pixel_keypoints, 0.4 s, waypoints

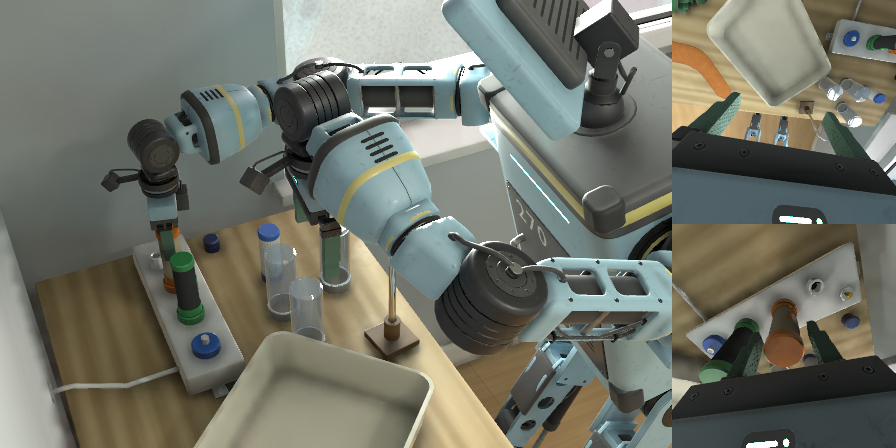R -301 31 1618, 1 77 63, -18 -62 76, 60. L -26 21 1196, 1 77 63, -33 -60 73, 110. Base. Camera 1201, -1 -77 -63

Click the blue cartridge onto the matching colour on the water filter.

R327410483335514483337472484 L477414500
